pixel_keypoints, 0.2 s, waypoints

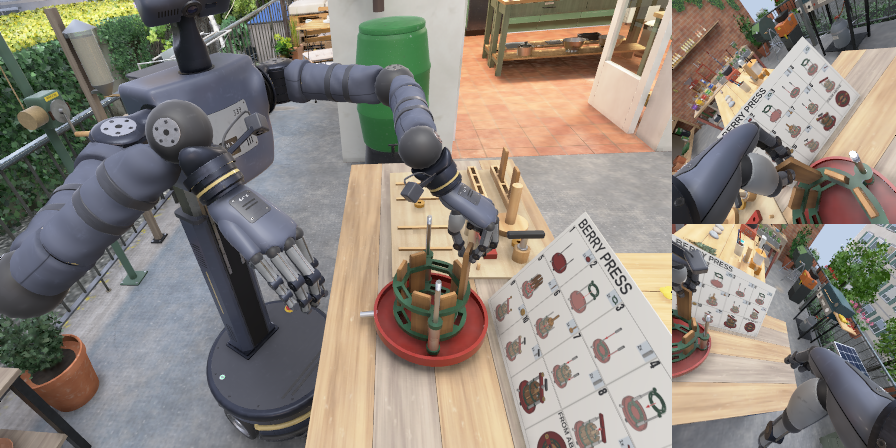R -70 70 521, 10 80 59, 81 28 -51, 96, tips 15 -12 123, 21 106 124, 4 106 125, -13 107 122, -28 104 102. L 250 54 721, 10 80 59, -89 -20 42, 5, tips 15 -36 124, 23 -55 126, 6 -56 125, -10 -42 56, -22 -41 51. Base. Camera 745, -10 -80 -59

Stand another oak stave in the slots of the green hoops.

R430466500t500500500 L637476519624552515635555519t502484494i498509497m500507497r500500500l501501501 B500500500
